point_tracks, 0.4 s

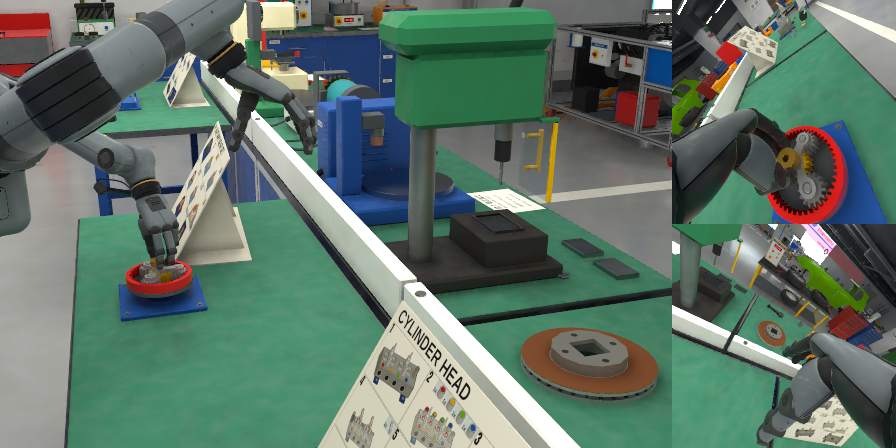R -105 -130 1251, 1 94 34, 100 -2 2, 96, tips 17 -13 122, 29 106 123, 6 107 125, -18 107 121. L -386 75 1686, 3 94 34, -62 -25 75, 26, tips 17 -26 123, 26 -69 125, 6 -67 124, -13 -42 57. Base. Camera 1559, -1 -94 -34
0: (267.4, 67.5, 1.210)
1: (234.2, 142.9, 1.250)
2: (306.1, 142.0, 1.252)
3: (0.017, -0.013, 0.122)
4: (0.029, 0.106, 0.123)
5: (0.006, 0.107, 0.125)
6: (-0.018, 0.107, 0.121)
10: (151.3, 205.1, 1.645)
11: (152.8, 254.4, 1.703)
12: (162.2, 260.4, 1.669)
13: (0.017, -0.026, 0.123)
14: (0.026, -0.069, 0.125)
15: (0.006, -0.067, 0.124)
16: (-0.013, -0.042, 0.057)
base: (0.000, 0.000, 0.000)

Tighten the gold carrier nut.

0: (267.3, 67.4, 1.211)
1: (234.2, 142.9, 1.250)
2: (306.1, 141.9, 1.252)
10: (151.9, 204.8, 1.644)
11: (160.0, 254.6, 1.699)
12: (155.3, 260.2, 1.668)
16: (-0.013, -0.042, 0.058)
